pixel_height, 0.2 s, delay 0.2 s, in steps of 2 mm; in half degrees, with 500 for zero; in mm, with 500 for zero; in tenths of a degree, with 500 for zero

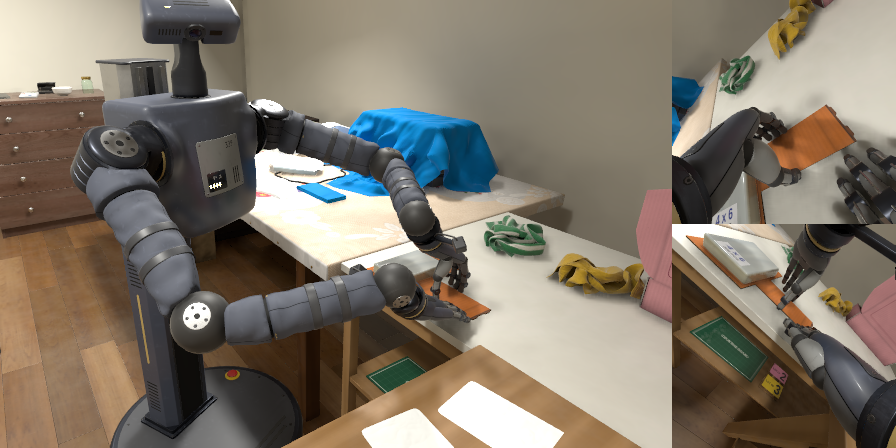R 181 568 782, 8 99 8, 70 -11 70, 28, tips 55 103 75, 26 141 101, 4 153 102, -17 145 97, -40 123 85. L 266 546 941, 0 100 -1, -82 0 -57, 62, tips 15 -10 125, 21 -85 125, 4 -87 125, -13 -88 122, -28 -89 109. Base. Camera 1310, 1 38 93, 100 -2 0

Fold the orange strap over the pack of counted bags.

R421340371500500500499t500500500i501502497r500500500l500500501 L447289382501500500482t501496500i500505500m500503500r500507500l500507501 B500500500
